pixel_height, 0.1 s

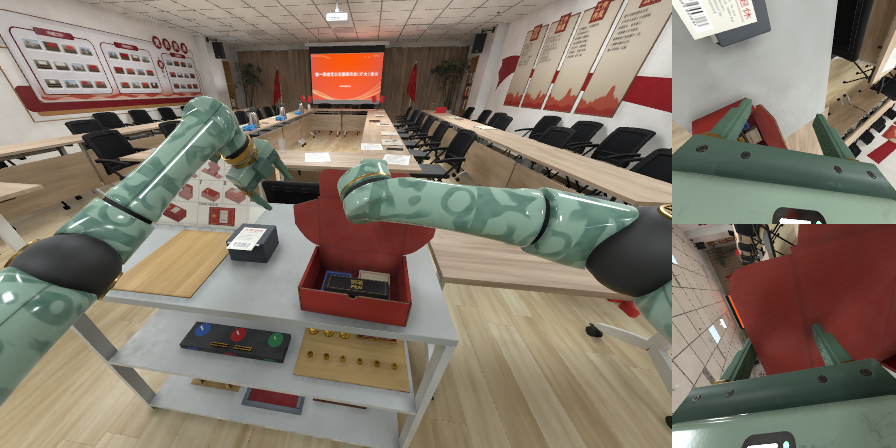R 84 194 488, 18 32 93, -8 95 -31, 75. L -150 220 535, 34 81 47, 47 -58 66, 86. Base. Head 4 31. Camera 463, 0 51 86, 100 0 0

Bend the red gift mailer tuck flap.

R371191263507500499499 L276190243500500500500 B500500500 E501500
